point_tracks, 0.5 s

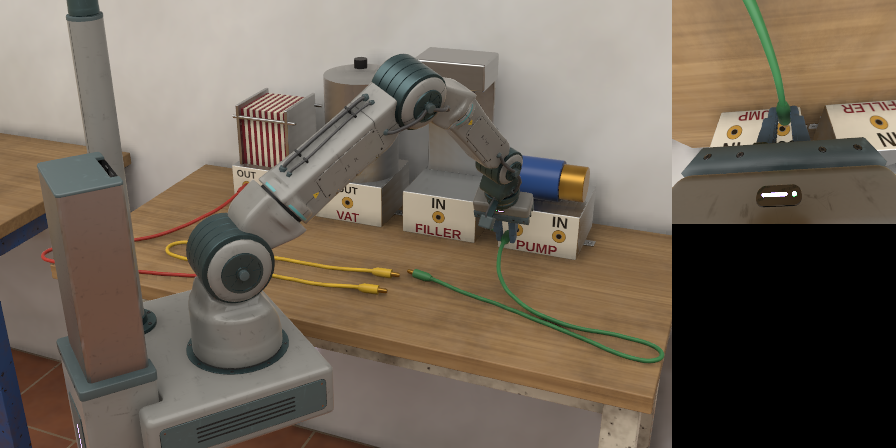R 353 23 1875, 20 63 75, -91 -15 38, 17. Base. Camera 898, -3 -90 -43
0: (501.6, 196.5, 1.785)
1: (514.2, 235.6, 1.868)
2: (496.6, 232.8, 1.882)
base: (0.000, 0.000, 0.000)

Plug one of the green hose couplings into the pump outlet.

0: (502.3, 197.3, 1.787)
1: (510.8, 235.9, 1.872)
2: (501.3, 234.4, 1.880)
